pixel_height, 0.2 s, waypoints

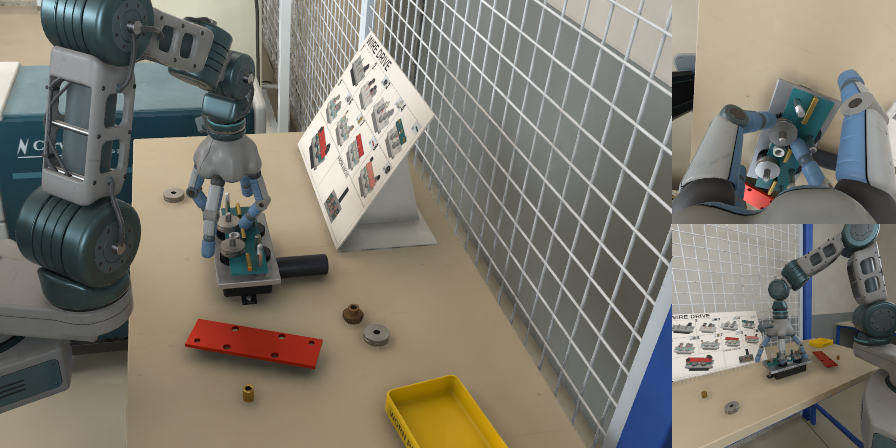R -144 689 1065, 0 100 0, 97 0 -22, 35, tips 0 -27 157, 98 0 156, 0 27 157, -98 0 155. Base. Camera 773, 3 54 84, 100 -6 0

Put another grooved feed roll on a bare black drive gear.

R228217082500500500505t500498500i500500500m500503500r499500500 B500500500
